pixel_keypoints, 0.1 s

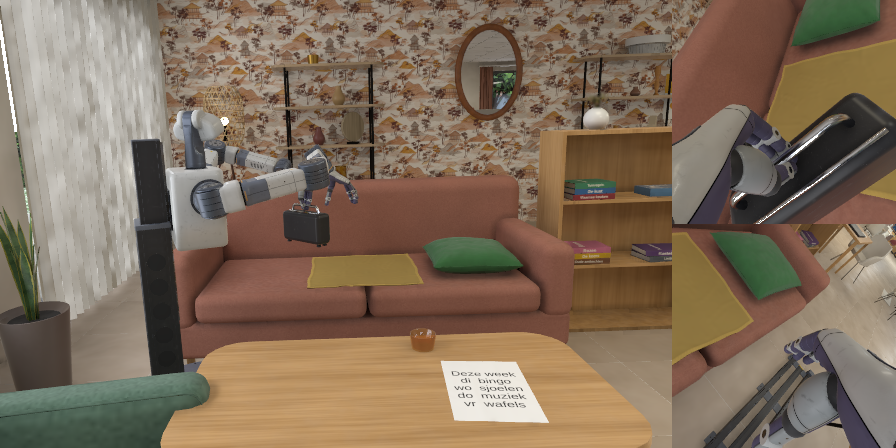R 17 -92 2074, 3 98 19, 93 -10 36, 96, tips 15 -12 123, 21 106 124, 4 106 125, -13 107 122, -28 104 102. L -145 -78 2390, 4 98 19, -77 15 -61, 0, tips 16 -42 123, 21 -51 125, 5 -45 123, -12 -49 121, -27 -55 109. Base. Camera 676, -3 -98 -19

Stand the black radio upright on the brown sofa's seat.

R502422499490467500516464500 L468436499467473499471473499t501475488i498518492m500509494r500502499l500501500 B499500516
